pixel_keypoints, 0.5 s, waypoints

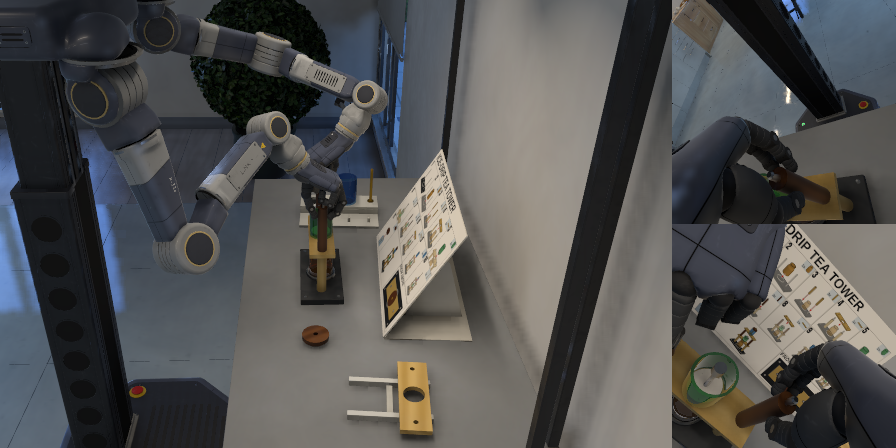R -31 -24 1468, -2 87 49, 98 -9 19, 19, tips 15 31 124, 24 64 125, 7 64 125, -10 43 56, -22 42 51. L -35 -92 1592, -2 86 51, 91 -20 37, 18, tips 18 -31 124, 24 -64 125, 5 -64 125, -10 -43 56, -22 -42 51. Base. Camera 939, 2 -86 -50

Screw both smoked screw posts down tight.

R486409500482490490489476511t500496500i500502500m500503500r500499503l500498503 L485371501485435508483448493t500504500i500497500m500497500r500500503l500501501 B500500500
